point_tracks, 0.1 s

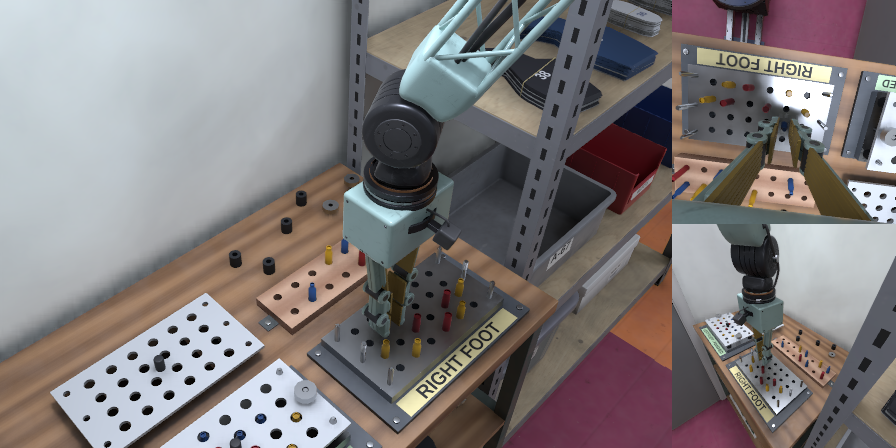R 74 131 1007, -1 74 68, -71 47 -52, 20. Base. Camera 1688, 1 -74 -68
0: (392.1, 254.8, 0.926)
1: (395.5, 306.0, 1.018)
2: (377.1, 320.6, 0.997)
base: (0.000, 0.000, 0.000)

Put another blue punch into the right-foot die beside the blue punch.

0: (391.9, 244.5, 0.915)
1: (395.3, 297.2, 1.006)
2: (376.6, 311.8, 0.986)
